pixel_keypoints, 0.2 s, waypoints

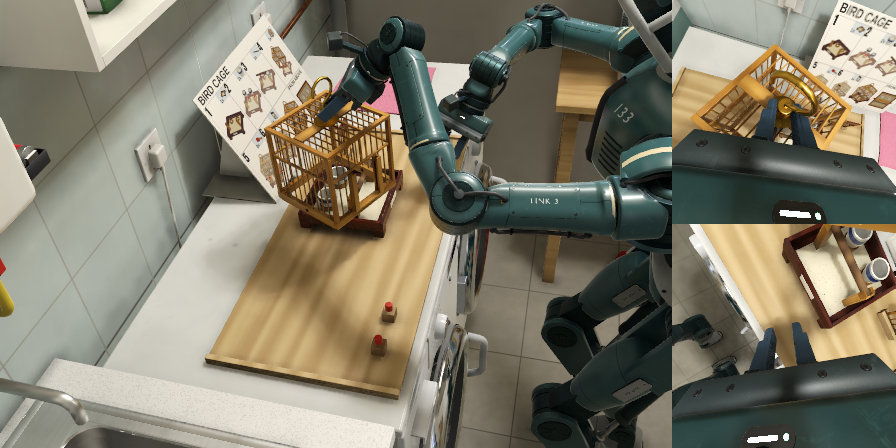R 226 -134 1480, -38 83 40, -81 -51 29, 24. L -15 -211 1295, -60 47 64, 24 -66 71, 21. Base. Camera 1852, -9 -75 -65

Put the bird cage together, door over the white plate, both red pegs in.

R630329500 L539244527499303515497316520 B500500500
